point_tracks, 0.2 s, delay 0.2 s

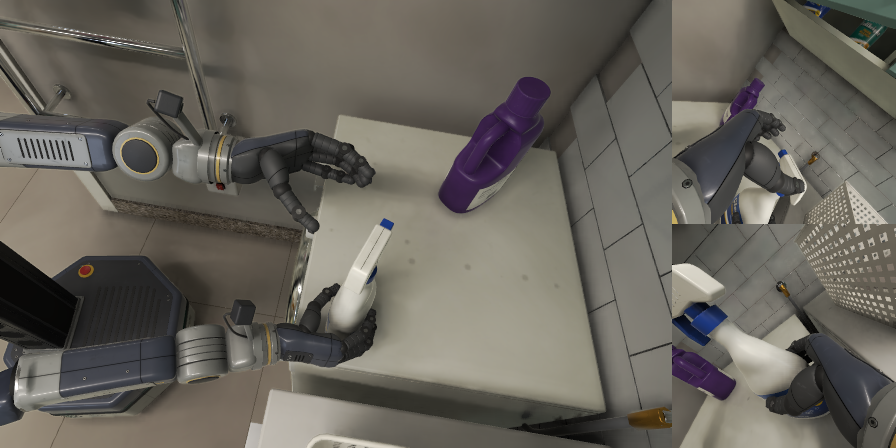R 28 133 634, 58 -48 66, 78 57 -27, 53, tips 16 8 125, 21 76 126, 4 76 126, -12 80 122, -28 78 109. L 2 -34 477, 73 67 -15, -68 65 -34, 82, tips 15 2 124, 21 -95 125, 4 -95 125, -12 -96 122, -28 -97 106. Camera 697, 9 -51 -85
0: (305.7, 358.1, 0.556)
1: (334.9, 291.2, 0.644)
2: (370.8, 319.8, 0.625)
3: (0.016, 0.008, 0.125)
4: (0.021, 0.076, 0.126)
5: (0.004, 0.076, 0.126)
6: (-0.012, 0.080, 0.122)
7: (-0.028, 0.078, 0.109)
10: (267.4, 132.0, 0.495)
11: (307.3, 222.7, 0.460)
12: (364.1, 169.5, 0.494)
13: (0.015, 0.002, 0.124)
14: (0.021, -0.095, 0.125)
15: (0.004, -0.095, 0.125)
16: (-0.012, -0.096, 0.122)
17: (-0.028, -0.097, 0.106)

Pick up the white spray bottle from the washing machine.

0: (305.5, 357.7, 0.556)
1: (338.9, 294.2, 0.642)
2: (366.1, 315.8, 0.627)
3: (0.020, 0.061, 0.108)
4: (0.020, 0.055, 0.120)
5: (0.004, 0.066, 0.122)
6: (-0.013, 0.073, 0.121)
7: (-0.028, 0.077, 0.109)
10: (267.1, 131.5, 0.495)
11: (307.0, 222.0, 0.460)
12: (363.8, 168.9, 0.494)
14: (0.021, -0.095, 0.126)
17: (-0.027, -0.096, 0.106)
